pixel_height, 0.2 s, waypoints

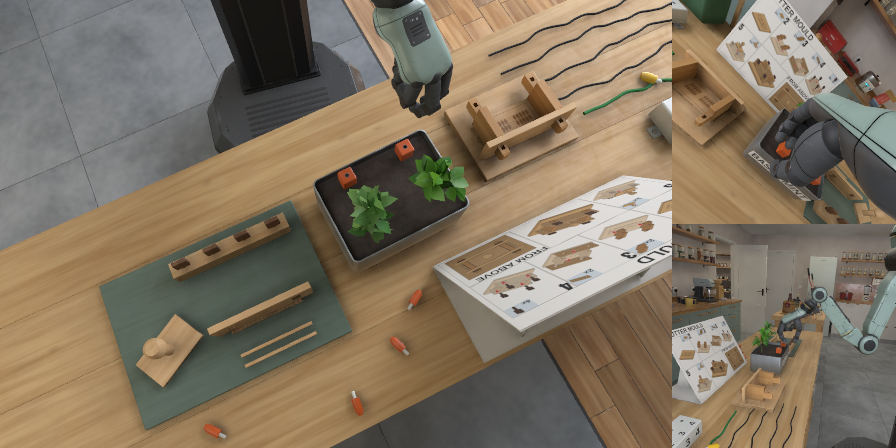R 99 709 438, -9 100 -5, 55 1 -84, 29, tips 19 32 148, 31 80 150, 8 80 150, -13 48 80. Camera 904, -4 96 28, 100 4 0

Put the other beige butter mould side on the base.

R381092206497503507499t500500500i499500499m500500500r500500499
